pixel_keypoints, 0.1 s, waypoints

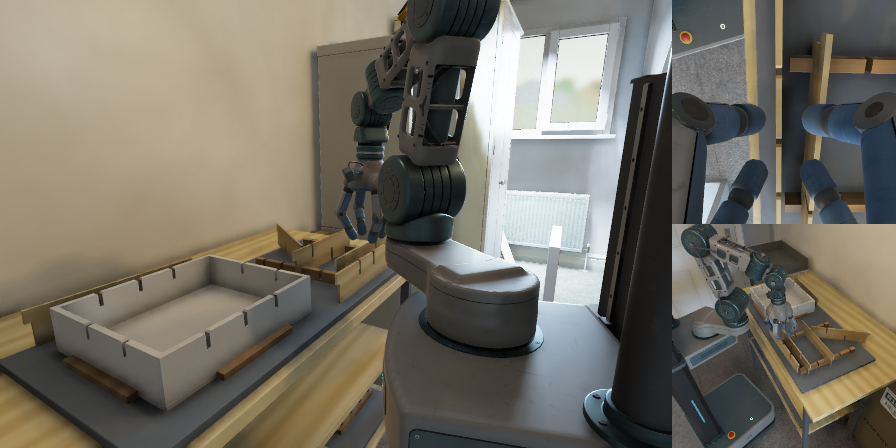R 69 17 841, -2 97 23, -27 -22 94, 45, tips 0 -32 158, 32 0 157, 0 32 157, -32 0 157. Base. Camera 1189, -1 -97 -23

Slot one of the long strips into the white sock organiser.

R533429495537516490526505498t500500500i500500500m500500500r500500500 B501500499
